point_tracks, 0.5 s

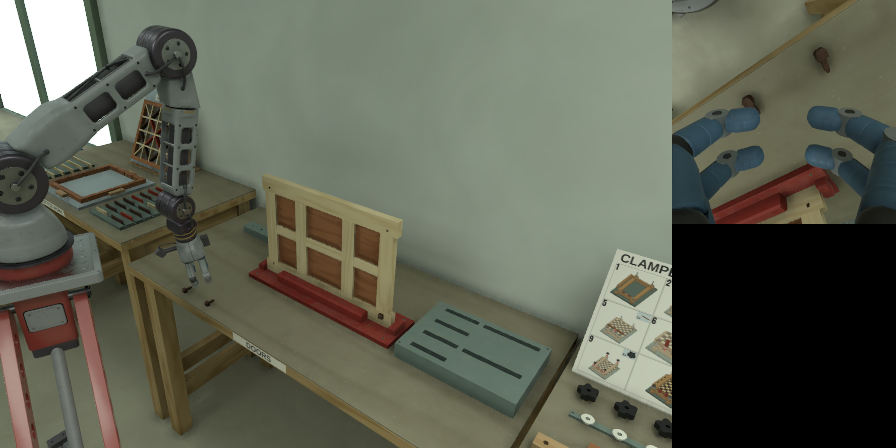R -388 152 1443, 10 79 61, -36 -54 76, 36, tips 19 -26 130, 18 26 131, -18 26 131, -18 -26 130. Base. Camera 872, 1 -89 -45
0: (188.6, 243.9, 1.370)
1: (201.6, 281.8, 1.421)
2: (198.6, 269.8, 1.464)
3: (0.019, -0.026, 0.130)
4: (0.018, 0.026, 0.131)
5: (-0.018, 0.026, 0.131)
6: (-0.018, -0.026, 0.130)
base: (0.000, 0.000, 0.000)

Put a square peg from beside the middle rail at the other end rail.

0: (171.8, 241.8, 1.411)
1: (183.5, 281.0, 1.450)
2: (172.3, 274.0, 1.482)
5: (-0.018, 0.025, 0.131)
